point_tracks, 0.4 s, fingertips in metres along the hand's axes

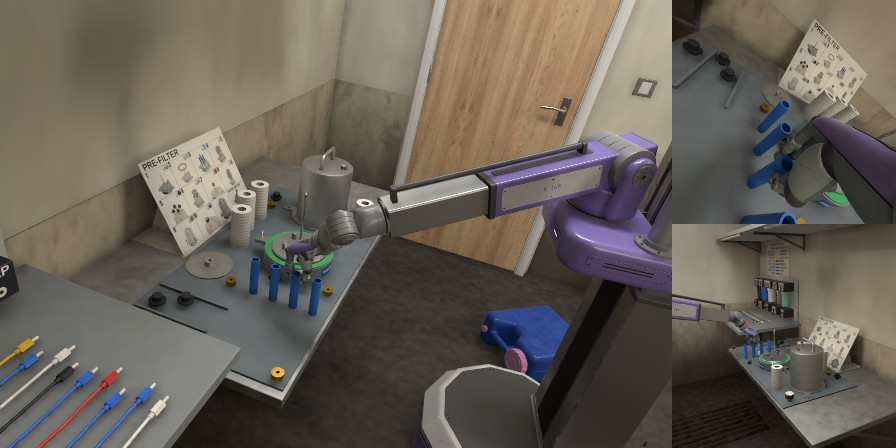R -105 139 1255, -14 86 49, -73 -42 54, 15, tips 16 32 122, 24 62 123, 6 62 123, -8 29 71, -16 30 61. Base. Camera 1555, 14 -86 -49
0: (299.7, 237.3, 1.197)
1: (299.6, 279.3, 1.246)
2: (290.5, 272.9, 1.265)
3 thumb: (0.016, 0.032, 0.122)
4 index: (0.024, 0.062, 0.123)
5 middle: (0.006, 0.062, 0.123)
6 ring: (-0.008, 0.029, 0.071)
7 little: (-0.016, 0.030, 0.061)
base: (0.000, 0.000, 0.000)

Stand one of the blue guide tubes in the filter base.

0: (301.3, 227.0, 1.185)
1: (299.3, 268.4, 1.238)
2: (294.0, 264.8, 1.249)
3 thumb: (0.016, 0.052, 0.114)
4 index: (0.022, 0.052, 0.120)
5 middle: (0.006, 0.050, 0.118)
6 ring: (-0.008, 0.028, 0.065)
7 little: (-0.017, 0.031, 0.057)
